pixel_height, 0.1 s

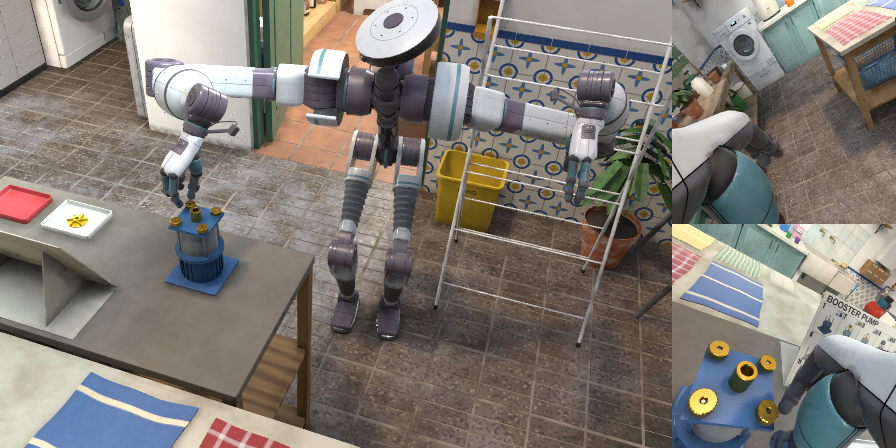R -354 1045 1392, 0 100 0, -65 0 -76, 9, tips 19 37 153, 24 79 155, 8 54 93. L 659 994 1447, 0 100 0, 18 0 98, 119, tips 21 14 152, 30 -130 154, 6 -130 154. Base. Camera 1253, 2 63 78, 100 -4 0

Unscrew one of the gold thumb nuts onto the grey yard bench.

R191198209500500500499t502500500i500500500m500500500 L569180258
